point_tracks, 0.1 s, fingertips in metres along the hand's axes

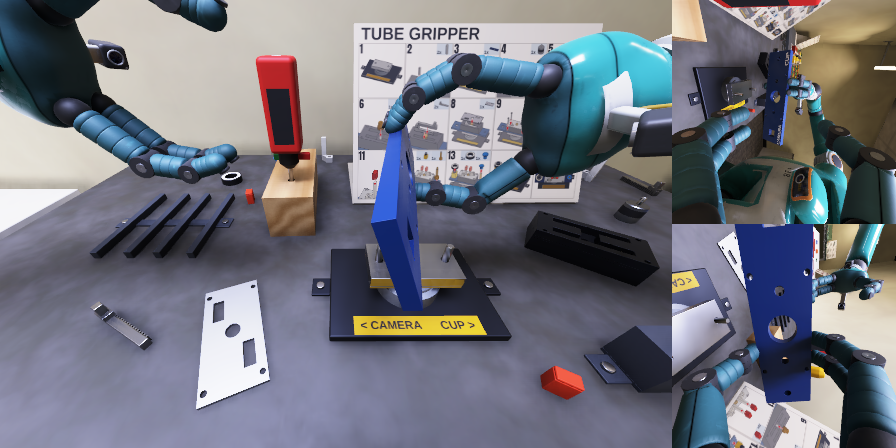R 68 -60 204, -91 17 38, -35 -80 -48, 51, tips 0 -34 145, 12 34 147, -12 35 146. L -92 -92 164, 97 18 14, 23 -77 -59, 75, tips 0 47 145, 12 -46 146, -12 -46 146. Base. Head 0 38. Camera 233, 0 -79 -61
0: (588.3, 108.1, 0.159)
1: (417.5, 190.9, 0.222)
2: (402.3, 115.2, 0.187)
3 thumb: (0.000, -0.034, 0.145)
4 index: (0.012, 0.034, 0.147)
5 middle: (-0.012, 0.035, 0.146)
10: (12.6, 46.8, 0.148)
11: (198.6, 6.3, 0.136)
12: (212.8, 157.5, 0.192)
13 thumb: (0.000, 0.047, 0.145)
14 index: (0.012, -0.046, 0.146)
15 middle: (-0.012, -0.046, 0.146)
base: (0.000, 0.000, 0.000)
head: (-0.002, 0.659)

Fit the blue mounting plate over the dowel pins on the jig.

0: (554.3, 118.6, 0.177)
1: (398.8, 179.6, 0.223)
2: (391.7, 118.7, 0.193)
3 thumb: (0.000, -0.001, 0.133)
4 index: (0.012, 0.007, 0.140)
5 middle: (-0.012, 0.008, 0.139)
10: (70.4, 99.1, 0.167)
11: (229.0, 44.9, 0.147)
12: (244.8, 178.2, 0.205)
